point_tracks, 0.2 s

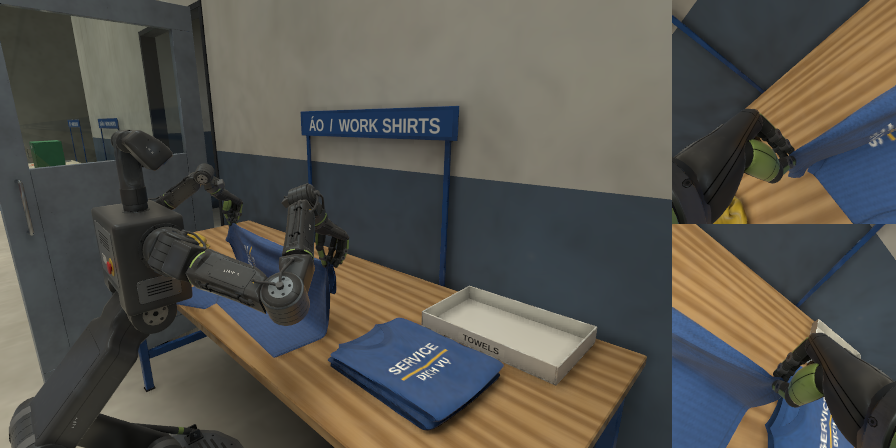R -18 107 1165, -2 97 23, 77 -13 63, 1, tips 16 31 124, 22 47 125, 6 47 126, -12 46 122, -28 49 109. L -407 -7 1624, -1 98 22, -76 13 -63, 0, tips 16 -31 124, 21 -47 124, 6 -45 125, -12 -47 122, -28 -49 109. Base. Camera 619, -3 -96 -26
0: (329.6, 219.6, 1.137)
1: (325.8, 261.2, 1.158)
2: (331.6, 259.8, 1.171)
3: (0.016, 0.031, 0.124)
4: (0.022, 0.047, 0.125)
5: (0.006, 0.047, 0.126)
6: (-0.012, 0.046, 0.122)
7: (-0.028, 0.049, 0.109)
10: (231.8, 191.4, 1.598)
11: (230.7, 221.5, 1.618)
12: (235.3, 220.9, 1.631)
13: (0.016, -0.031, 0.124)
14: (0.021, -0.047, 0.124)
15: (0.006, -0.045, 0.125)
16: (-0.012, -0.047, 0.122)
17: (-0.028, -0.049, 0.109)
base: (0.000, 0.000, 0.000)

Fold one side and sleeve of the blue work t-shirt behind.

0: (336.2, 224.3, 1.157)
1: (331.9, 265.2, 1.176)
2: (337.2, 264.1, 1.188)
3: (0.019, 0.068, 0.107)
4: (0.018, 0.028, 0.115)
5: (0.005, 0.037, 0.119)
6: (-0.012, 0.047, 0.122)
7: (-0.028, 0.050, 0.109)
10: (237.9, 194.8, 1.617)
11: (235.9, 224.6, 1.635)
12: (240.5, 224.1, 1.648)
13: (0.020, -0.067, 0.107)
14: (0.018, -0.027, 0.114)
15: (0.005, -0.036, 0.120)
16: (-0.012, -0.048, 0.122)
17: (-0.028, -0.050, 0.109)
